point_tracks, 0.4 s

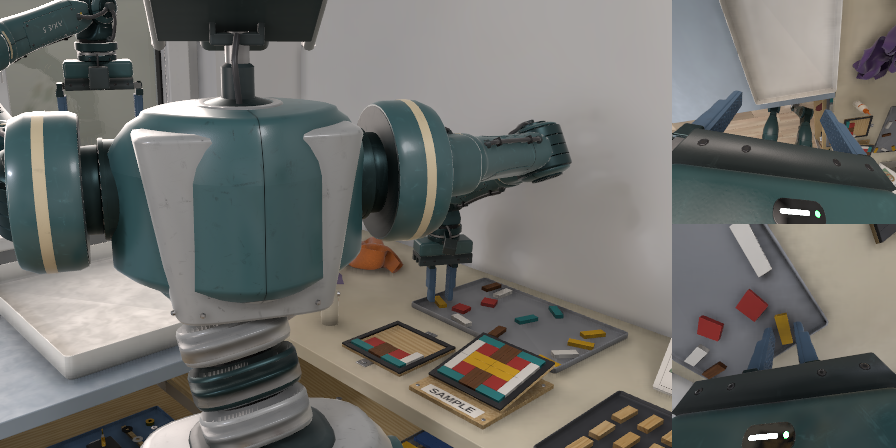R 213 144 1502, -1 95 30, -97 6 -22, 28. L -406 -163 1280, -1 95 30, 95 -8 30, 110. Base. Camera 611, 1 -95 -30
0: (442.4, 237.9, 1.466)
1: (449.9, 292.6, 1.507)
2: (428.0, 294.4, 1.497)
10: (96.6, 59.7, 1.244)
11: (140.7, 128.3, 1.299)
12: (62.8, 131.5, 1.260)
base: (0.000, 0.000, 0.000)

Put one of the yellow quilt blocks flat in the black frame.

0: (442.0, 239.2, 1.467)
1: (446.0, 294.1, 1.506)
2: (431.0, 295.3, 1.499)
10: (96.5, 59.7, 1.243)
11: (140.7, 128.3, 1.299)
12: (62.8, 131.5, 1.260)
